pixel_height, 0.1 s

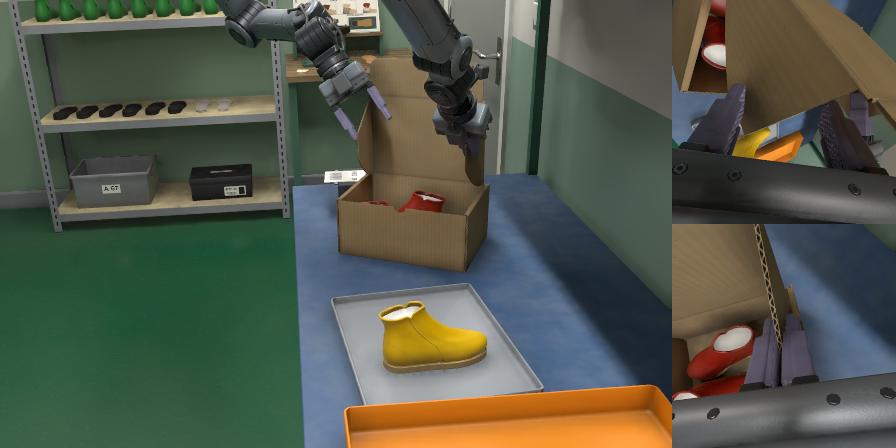R 249 431 1358, 31 76 57, 87 1 -49, 6. L 57 402 1448, 51 80 -32, 84 -54 0, 68. Base. Camera 653, -1 39 92, 100 4 0

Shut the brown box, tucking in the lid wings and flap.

R469150218505500498494 L368129244505508495499 B500500500
